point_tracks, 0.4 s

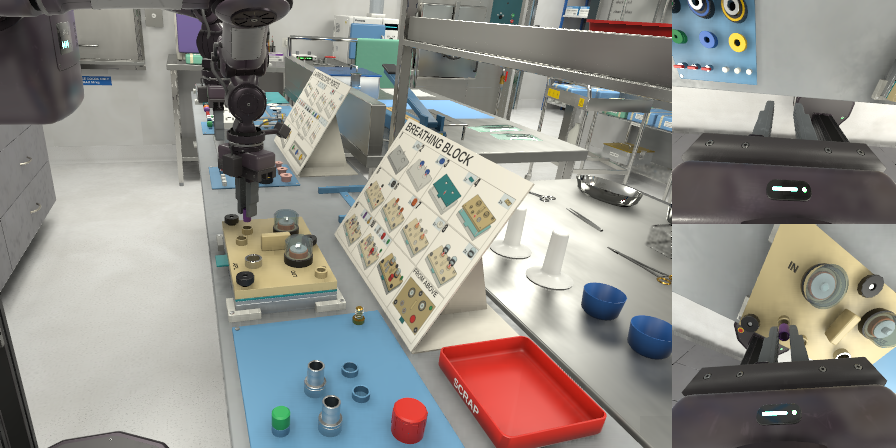R -173 -30 961, -6 91 40, 78 29 -56, 14. L -287 -222 1210, -5 91 40, 28 40 -87, 27. Base. Camera 1321, 6 -91 -40
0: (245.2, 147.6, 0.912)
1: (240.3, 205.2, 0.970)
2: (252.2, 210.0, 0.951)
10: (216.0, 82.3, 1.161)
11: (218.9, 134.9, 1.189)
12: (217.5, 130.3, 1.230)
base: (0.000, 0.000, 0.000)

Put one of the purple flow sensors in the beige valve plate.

0: (245.0, 148.4, 0.913)
1: (242.6, 206.9, 0.968)
2: (249.5, 209.7, 0.956)
10: (215.8, 82.4, 1.162)
11: (218.7, 135.0, 1.190)
12: (217.4, 130.4, 1.231)
